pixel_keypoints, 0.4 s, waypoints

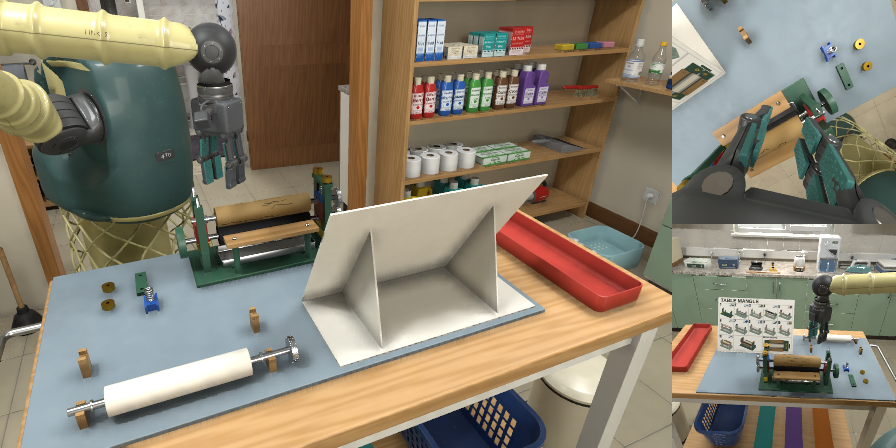R -220 -98 918, -1 89 45, -91 -20 37, 42. Base. Camera 1439, 0 -89 -46

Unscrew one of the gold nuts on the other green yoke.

R452316598463405585444396599 B500500500
